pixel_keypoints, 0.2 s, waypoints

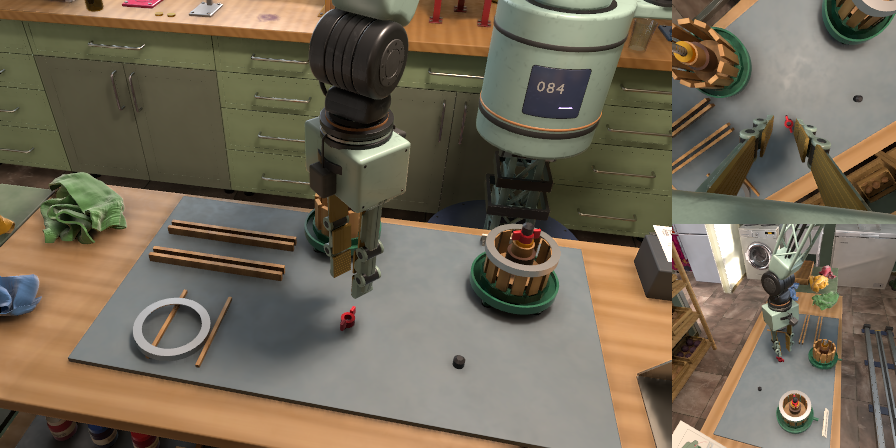R 23 71 848, -1 77 64, 58 52 -63, 42. Camera 687, 1 -78 -62

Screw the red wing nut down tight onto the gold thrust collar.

R514492494498570491528602497
